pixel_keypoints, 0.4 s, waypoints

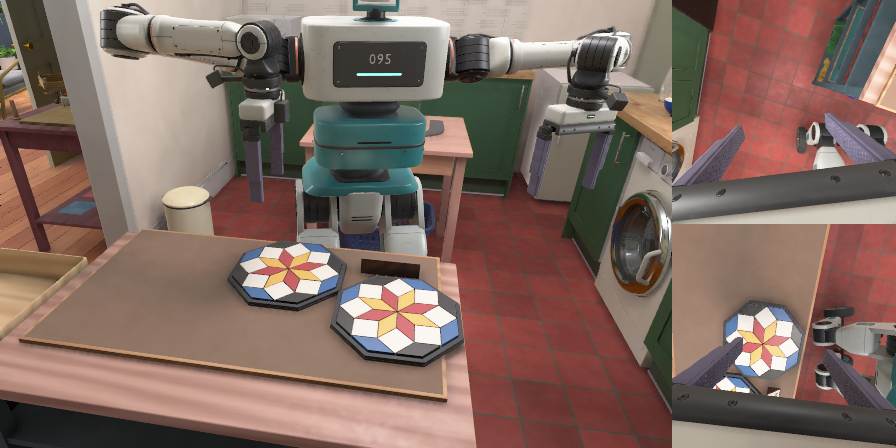R -134 -84 904, -2 88 47, 16 -46 87, 128. L 470 -80 958, -2 88 47, -96 12 -27, 128. Base. Camera 545, 1 -88 -48

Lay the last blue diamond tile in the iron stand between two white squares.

done
